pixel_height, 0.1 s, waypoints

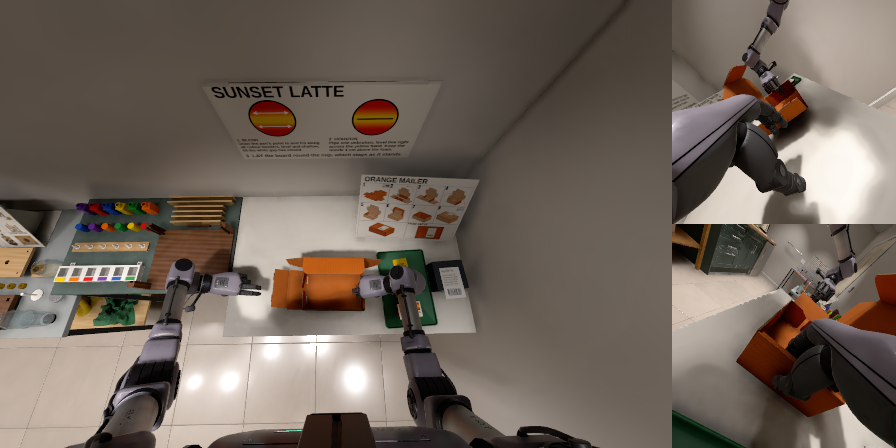R 104 937 77, -20 98 1, -98 -20 -9, 6, tips 16 36 124, 21 57 124, 5 57 124, -12 43 55, -28 41 51. L -330 901 81, 35 94 0, -94 35 1, 76, tips 15 -1 124, 25 -94 125, 5 -91 125, -11 -40 67, -27 -37 60. Base. Camera 976, 0 93 36, 100 0 0

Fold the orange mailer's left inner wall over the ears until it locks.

R360294029497500500495t500510497i500497499m500499499r500500501l500499501 L269291066500500492467t500482500i498516500m500518500r500500500l500500500 B500500500
